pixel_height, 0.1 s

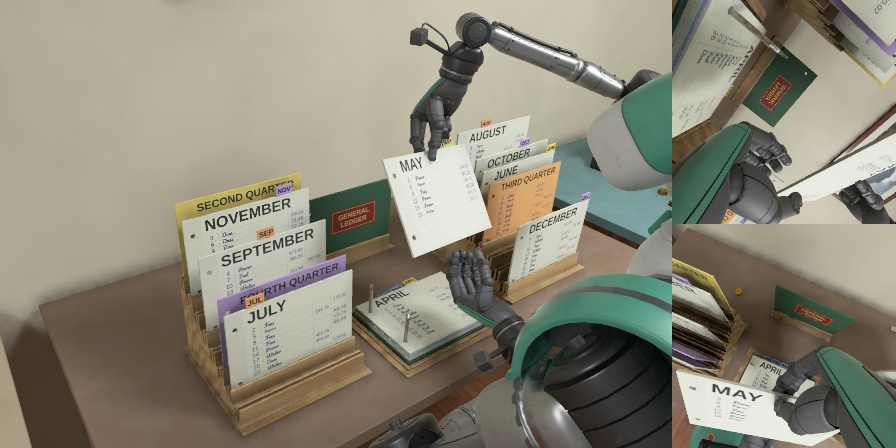R 176 383 960, 2 81 -58, -48 52 71, 0, tips 14 45 123, 23 56 124, 8 59 124, -10 43 56, -22 42 50. L 249 546 881, -13 -81 57, 52 -54 -66, 32, tips 15 -23 124, 21 -70 125, 4 -70 125, -13 -71 121, -28 -73 110. Base. Camera 738, 1 48 88, 100 -2 0

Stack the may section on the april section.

R429154356500500500500t504524488i498489496m498486492r500499500l500500500 L464244209494491505491t500495500i500503500m500505500r500505500l500504500 B500500500
